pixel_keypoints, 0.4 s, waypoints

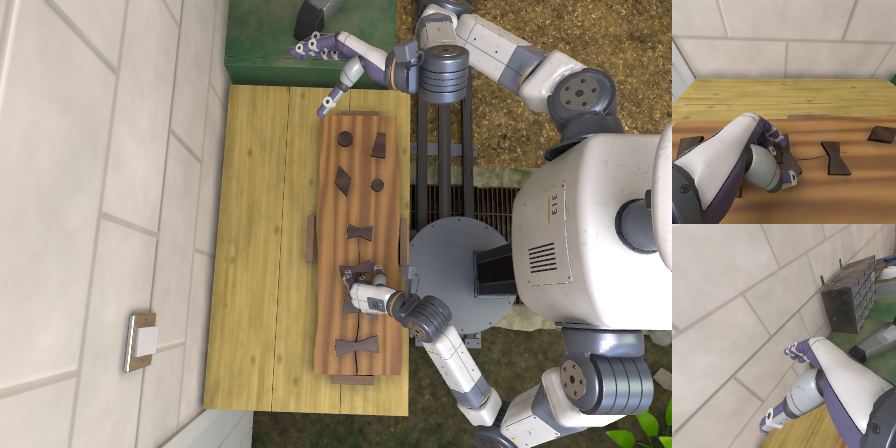R -43 -242 747, -83 41 38, -38 -91 15, 96, tips 15 -12 123, 21 106 124, 4 106 125, -13 107 122, -28 104 102. L 61 108 1040, -8 -45 89, 98 -21 -2, 23, tips 15 -20 125, 15 -73 126, 7 -44 74, -10 -40 66, -21 -39 60. Base. Camera 1974, 1 -17 -98

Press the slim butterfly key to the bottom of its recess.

R534225500 L535611500535563500520568500t500499500i500502500m500500500r499500500l500500499 B500500500
